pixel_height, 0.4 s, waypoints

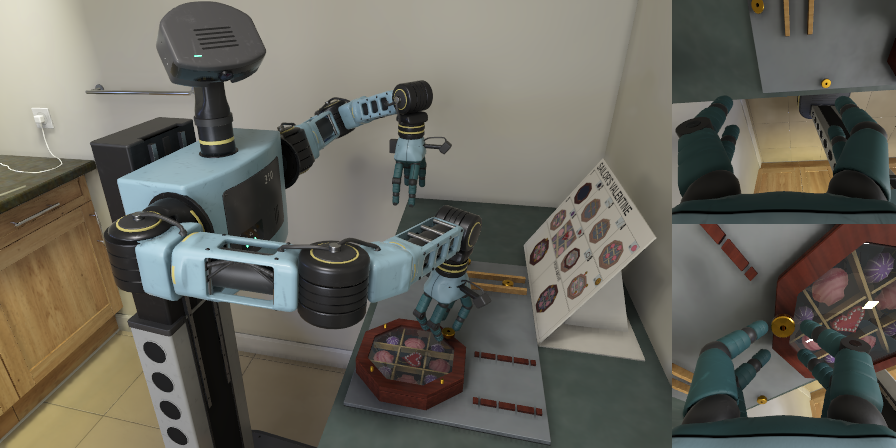R 181 598 746, -5 100 7, -81 0 -58, 32, tips 18 -24 131, 19 24 131, -19 24 131, -19 -24 131. L 157 438 1053, 0 100 0, -35 0 -94, 106, tips 19 61 131, 19 -61 131, -19 -61 131, -19 61 131. Base. Camera 662, -2 44 90, 100 4 0

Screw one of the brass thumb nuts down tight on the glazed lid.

R438329064500387500501t500499500i500501500m500500500r500500500 L409189224500500500501t500500500i500500500m500500500r500500500 B500500500
